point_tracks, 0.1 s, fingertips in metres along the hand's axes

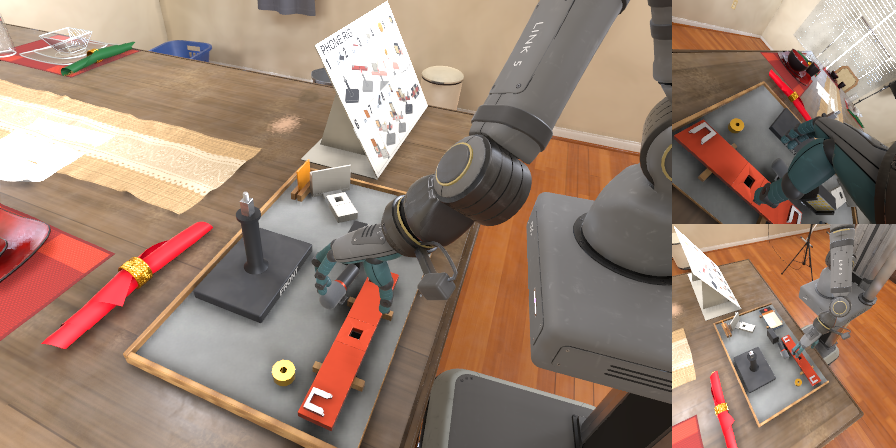R 22 86 506, -1 77 64, -91 -27 31, 67, tips 13 0 105, 18 79 106, 3 80 105. Base. Camera 515, 2 -77 -64
0: (357.3, 217.0, 0.430)
1: (386.8, 305.7, 0.493)
2: (320.5, 282.8, 0.520)
3 thumb: (0.013, 0.000, 0.105)
4 index: (0.018, 0.079, 0.106)
5 middle: (0.003, 0.080, 0.105)
base: (0.000, 0.000, 0.000)

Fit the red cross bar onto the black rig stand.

0: (355.6, 251.1, 0.460)
1: (375.9, 328.0, 0.526)
2: (327.3, 310.2, 0.547)
3 thumb: (0.013, 0.009, 0.105)
4 index: (0.018, 0.074, 0.106)
5 middle: (0.003, 0.076, 0.105)
